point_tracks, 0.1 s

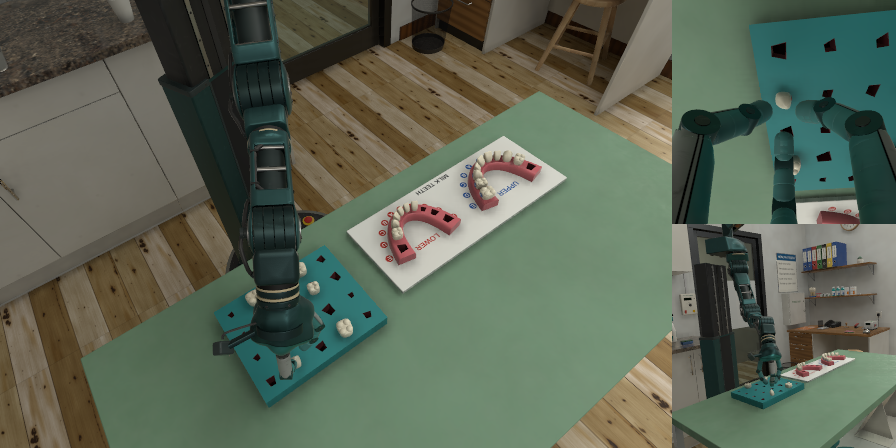R -73 209 722, 4 62 78, 0 -78 62, 25, tips 0 -21 153, 18 10 152, -18 10 152. Base. Camera 776, -7 -62 -78
0: (280.8, 316.3, 0.628)
1: (290.1, 362.8, 0.708)
2: (291.8, 336.7, 0.736)
3: (0.000, -0.021, 0.153)
4: (0.018, 0.010, 0.152)
5: (-0.018, 0.010, 0.152)
base: (0.000, 0.000, 0.000)

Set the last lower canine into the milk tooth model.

0: (280.7, 322.0, 0.640)
1: (291.4, 366.4, 0.721)
2: (293.6, 340.5, 0.748)
4: (0.019, 0.010, 0.152)
5: (-0.019, 0.010, 0.152)
